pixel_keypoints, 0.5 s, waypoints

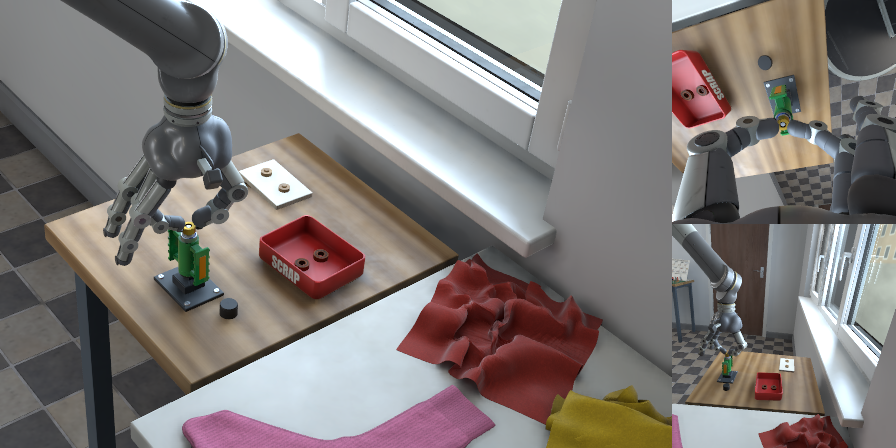R -199 2 1455, -8 79 61, -92 17 -35, 10, tips 0 -18 158, 30 95 177, 0 14 160, -30 96 176. Base. Camera 1007, 8 -79 -60

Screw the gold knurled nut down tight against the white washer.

R352391500364496503340509497t500496500i500501499m500504500r500501500 B500500500
